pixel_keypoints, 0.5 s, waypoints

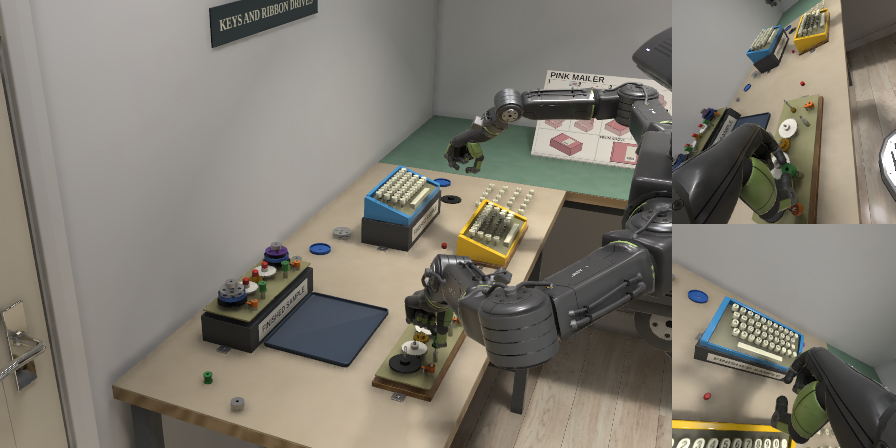R 327 -132 1967, -1 91 41, -72 -29 63, 9, tips 17 30 106, 18 65 108, 6 43 74, -10 40 66, -22 39 59. L 187 219 1446, 0 91 41, 21 40 -89, 6, tips 16 -29 107, 18 -56 109, 7 -44 68, -10 -42 60, -21 -40 54. Base. Camera 1687, 0 -91 -41

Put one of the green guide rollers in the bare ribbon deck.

R628356500630425499619419501t500500500i500500500m500500500r500501499l501500500 L599599504598685506595676502t500499499i501505497m500500500r500500500l500500499 B500500500
